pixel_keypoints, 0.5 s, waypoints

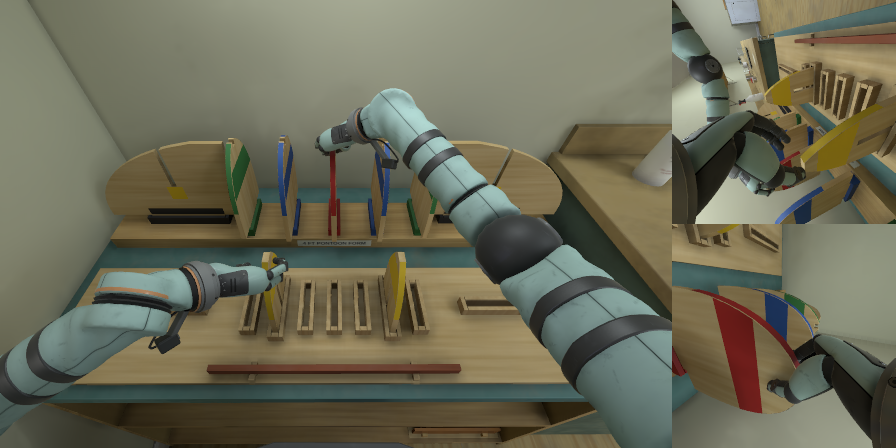R -8 -168 674, -5 -3 100, -99 10 -5, 6, tips 15 29 104, 19 48 107, 4 47 106. L -127 73 506, 0 -17 98, -100 0 0, 37, tips 13 -15 104, 18 -64 105, 3 -64 105. Base. Head 0 42. Camera 650, 0 -68 -73

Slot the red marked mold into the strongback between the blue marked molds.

R499370506501390505493391506t501511496i499494498m500495498 L402606500406563500442563500t500501500i500500500m500500500 B500500500
